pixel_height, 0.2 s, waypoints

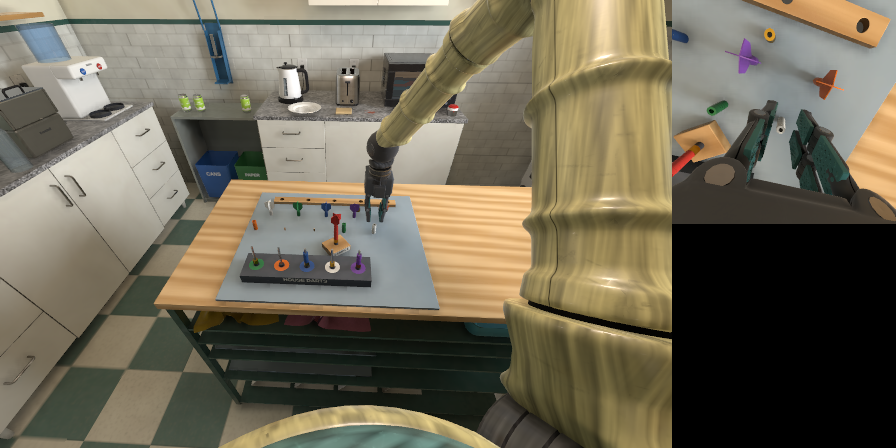R 126 557 692, 0 100 0, 100 0 -4, 28. Base. Head -23 41. Camera 635, 0 66 75, 100 0 0

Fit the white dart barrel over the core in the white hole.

R374214070500500500494 B500500500
